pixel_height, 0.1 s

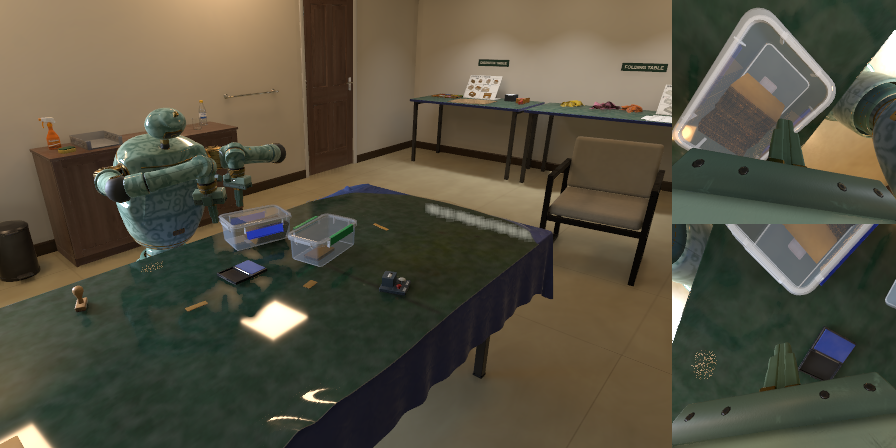R -459 631 1610, 7 99 10, 100 -7 -1, 0. L -409 641 1817, 0 100 0, -90 0 45, 0. Base. Camera 800, -1 38 93, 100 1 0

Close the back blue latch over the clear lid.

R228218165498460493500 L239202159500500500501 B500500500
